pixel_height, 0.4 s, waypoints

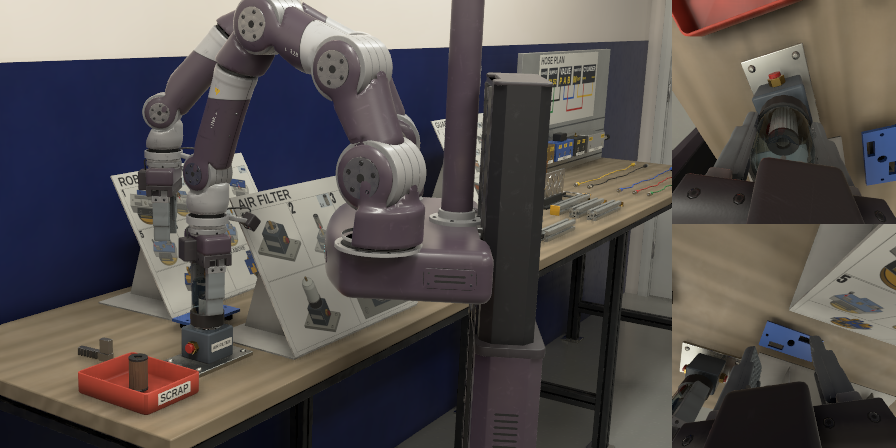R -307 415 1804, 1 100 1, 3 -1 100, 54. L -203 492 1603, 0 100 -1, -48 1 88, 53. Base. Camera 595, 1 21 98, 100 -3 0

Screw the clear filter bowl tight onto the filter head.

R165230180499500500500 L206302103501582500493 B501500500
